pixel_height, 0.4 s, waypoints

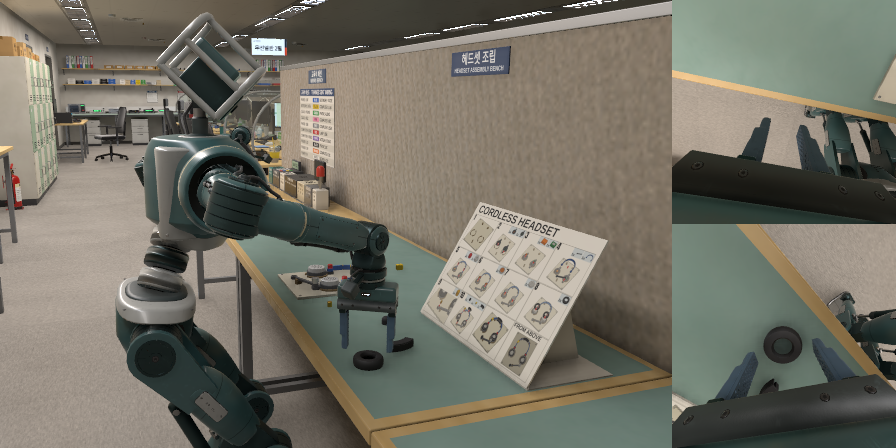R 62 472 1121, 0 100 0, -98 0 22, 76. L -290 335 1926, 0 100 0, 31 0 -95, 37. Base. Camera 517, 0 21 98, 100 0 0

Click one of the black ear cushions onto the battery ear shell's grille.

R368356017500500500499 L243201182 B500500500
